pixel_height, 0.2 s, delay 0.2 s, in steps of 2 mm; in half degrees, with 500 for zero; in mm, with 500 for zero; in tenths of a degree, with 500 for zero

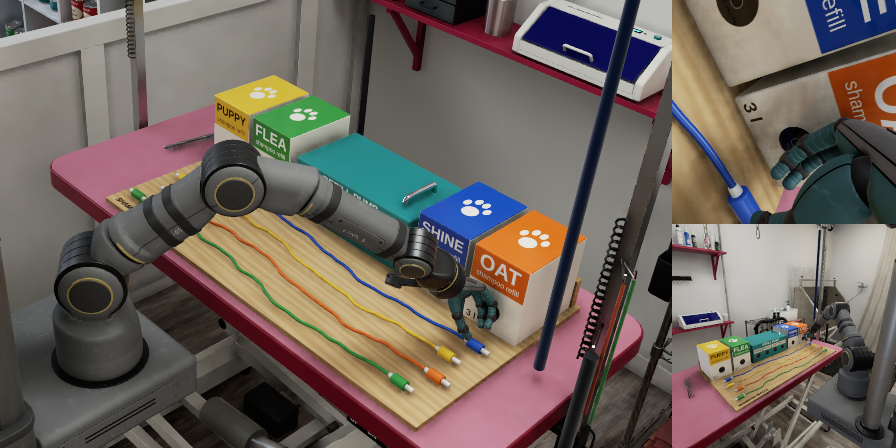R 307 999 1220, 31 92 -24, 71 -5 70, 29, tips 13 19 104, 18 60 105, 4 61 105. Base. Camera 1889, 4 55 83, 100 -7 0

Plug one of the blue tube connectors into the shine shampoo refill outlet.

R474343429501500500491t500505500i500494500m500496500 B500500500
